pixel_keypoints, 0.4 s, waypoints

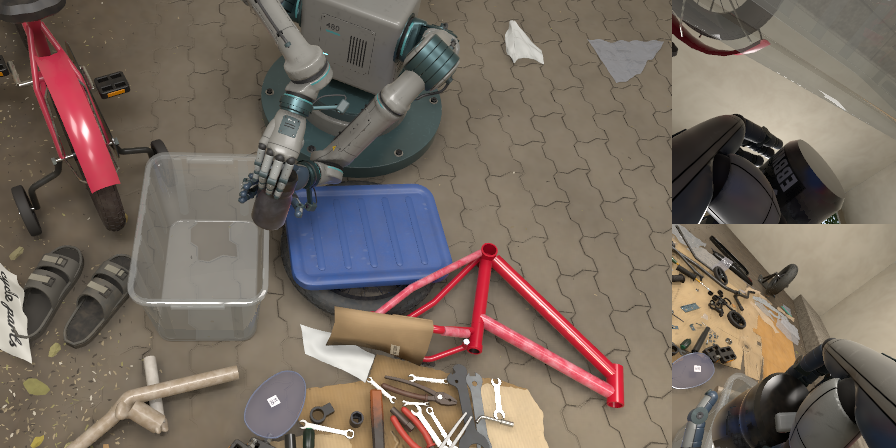R -112 -86 1268, -30 71 64, -15 62 -77, 61, tips 15 8 123, 22 85 123, 4 83 123, -12 78 120, -27 80 107. L -135 -40 1311, -4 56 -83, 95 27 14, 93, tips 15 13 121, 22 -104 119, 4 -105 123, -12 -103 120, -28 -99 100. Camera 1408, 9 -56 -82

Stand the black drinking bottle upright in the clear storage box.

R457365495445423491438452499t503541488i499479499m500483497r500500500l500500500 L442418514t500498501i500500500m500499500r500497499l499497498
